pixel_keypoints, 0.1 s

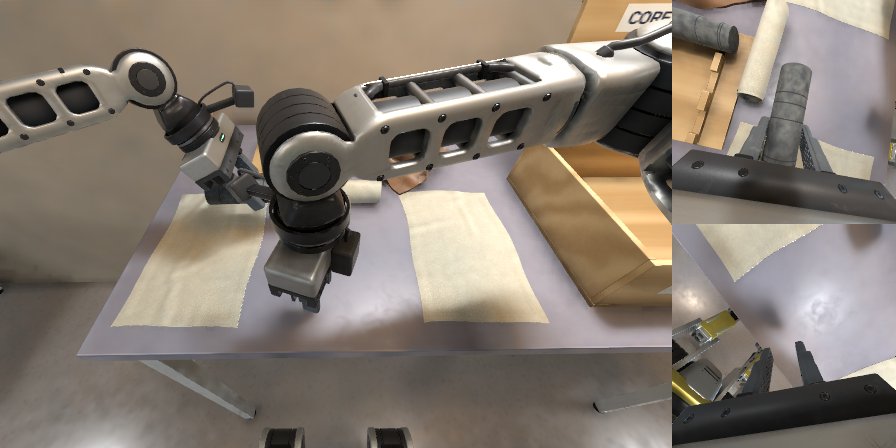R -24 82 353, -1 66 75, 31 -72 63, 32. L -133 -53 474, 46 57 68, 5 75 -66, 41. Base. Head 0 49. Camera 397, 0 -66 -75

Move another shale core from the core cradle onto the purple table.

R475504500 L372383495422484493430452478 B500500500
